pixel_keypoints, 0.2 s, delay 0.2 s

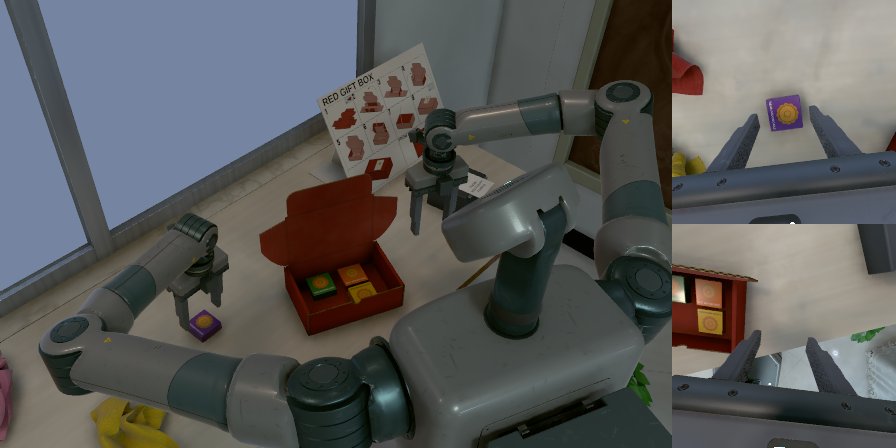R 217 0 1571, 1 73 68, 93 -26 27, 70. L -298 194 1513, -11 67 74, 66 -51 55, 78. Base. Camera 1233, 0 -73 -68

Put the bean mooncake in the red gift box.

R598438500 L365598517383627516350665517 B500500500
